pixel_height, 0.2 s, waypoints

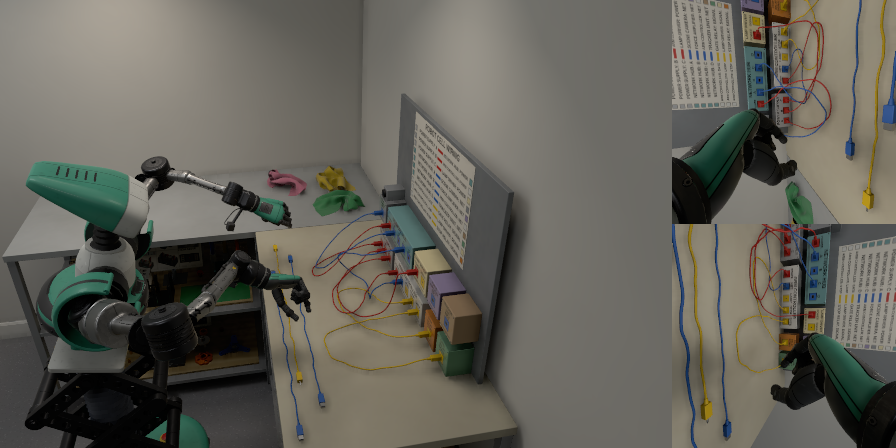R -100 935 1198, 52 73 -45, 68 -2 74, 18, tips 15 24 124, 15 70 126, 6 44 74, -10 40 66, -21 39 60. L -187 918 1661, 31 72 62, -90 2 44, 17, tips 15 -24 124, 15 -70 125, 6 -43 74, -10 -40 66, -21 -39 59. Base. Camera 1091, 0 48 88, 100 1 0

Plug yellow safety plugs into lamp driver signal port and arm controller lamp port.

R299321139499520501501t500499500i500499500m500500499r500500499l500500500 L279223158501480500499t501499500i500499500m500500500r500499499l501500499 B500500500
